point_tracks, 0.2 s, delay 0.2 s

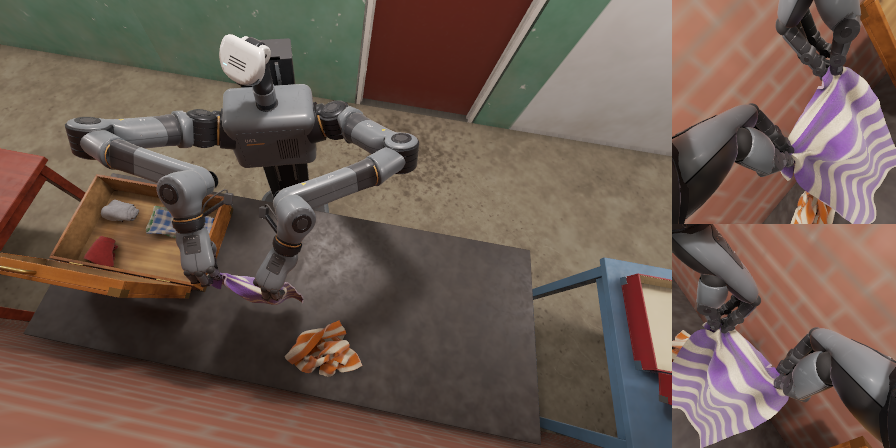R -296 120 765, -5 56 83, 20 82 -54, 0, tips 18 40 123, 24 55 126, 6 53 125, -13 48 121. L -161 158 794, -6 55 84, 46 -73 51, 0, tips 15 -39 124, 24 -52 125, 6 -54 126, -13 -47 121. Base. Camera 1999, 3 -39 -92
0: (197.7, 247.9, 0.665)
1: (212.9, 268.7, 0.770)
2: (212.9, 276.1, 0.759)
3: (0.018, 0.040, 0.123)
4: (0.024, 0.055, 0.126)
5: (0.006, 0.053, 0.125)
6: (-0.013, 0.048, 0.121)
10: (265.3, 264.9, 0.694)
11: (273.3, 282.3, 0.799)
12: (268.9, 288.9, 0.789)
13: (0.015, -0.039, 0.124)
14: (0.024, -0.052, 0.125)
15: (0.006, -0.054, 0.126)
16: (-0.013, -0.047, 0.121)
base: (0.000, 0.000, 0.000)

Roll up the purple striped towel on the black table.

0: (186.9, 250.3, 0.651)
1: (200.8, 278.8, 0.744)
2: (200.1, 286.0, 0.731)
3: (0.023, 0.078, 0.101)
4: (0.022, 0.024, 0.110)
5: (0.006, 0.040, 0.118)
6: (-0.012, 0.048, 0.121)
10: (258.2, 269.0, 0.680)
11: (265.3, 294.0, 0.774)
12: (260.5, 300.4, 0.761)
13: (0.023, -0.081, 0.100)
14: (0.022, -0.025, 0.111)
15: (0.006, -0.039, 0.118)
16: (-0.013, -0.048, 0.121)
